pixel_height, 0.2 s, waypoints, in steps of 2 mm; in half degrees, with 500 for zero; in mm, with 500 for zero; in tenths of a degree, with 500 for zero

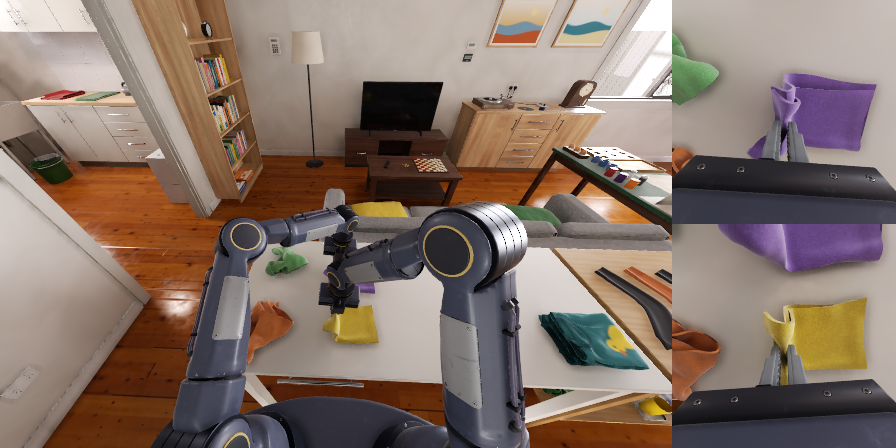R 0 662 345, -10 99 7, 99 10 -5, 8. L 5 663 521, -10 100 0, 99 10 -5, 8. Base. Camera 1596, 0 66 75, 100 0 0

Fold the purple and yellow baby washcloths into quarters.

R337309467501500504496 L339264467500500504497 B500500500
